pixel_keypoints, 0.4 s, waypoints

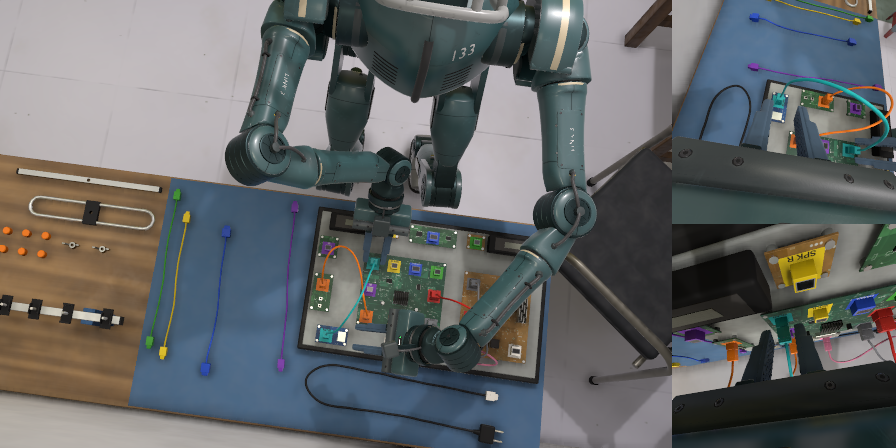R 80 67 1384, -12 84 53, 99 15 -2, 25. L 48 211 1245, -73 3 68, 15 -97 21, 26. Base. Camera 1420, 1 -21 -98

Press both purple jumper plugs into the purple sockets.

R558393403536455430559461431 L577677500 B500500500
